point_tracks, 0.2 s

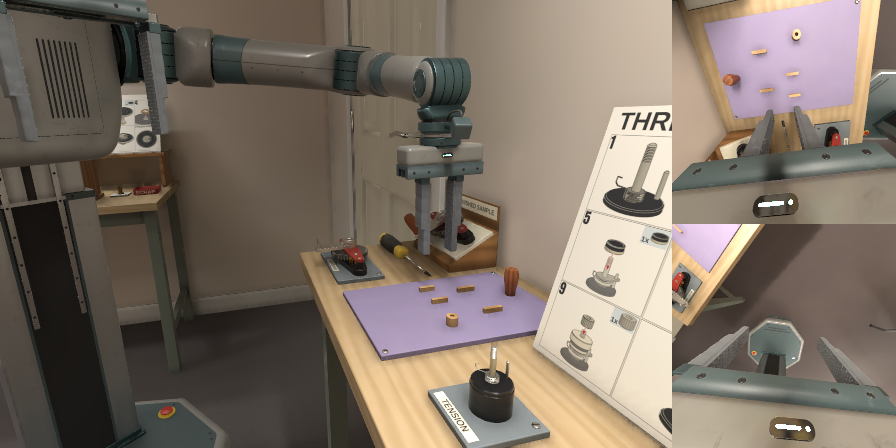R -271 -111 464, 3 97 26, -65 22 -73, 128. L 171 35 679, 4 96 26, -97 10 -21, 38. Base. Camera 289, -4 -97 -26
0: (78.9, 11.8, 0.433)
1: (161.5, 123.9, 0.518)
2: (21.5, 129.5, 0.410)
10: (438.3, 172.7, 0.647)
11: (420.5, 245.4, 0.673)
12: (451.8, 241.7, 0.685)
base: (0.000, 0.000, 0.000)

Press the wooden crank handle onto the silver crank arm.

0: (78.9, 11.8, 0.433)
1: (161.6, 123.8, 0.518)
2: (21.8, 129.6, 0.410)
10: (462.0, 173.6, 0.632)
11: (448.6, 250.3, 0.646)
12: (469.4, 242.2, 0.680)
